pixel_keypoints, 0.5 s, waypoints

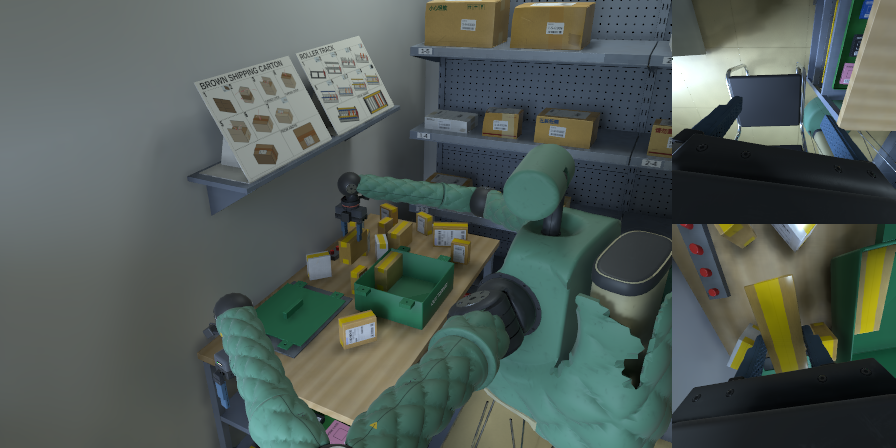R 60 45 2017, 5 89 44, 86 19 -48, 49. L -206 378 1252, 6 90 44, 69 -35 63, 110. Base. Camera 1103, -5 -90 -44

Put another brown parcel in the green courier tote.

R523466452515508453529514456 L404680500432720500388765500 B500500500
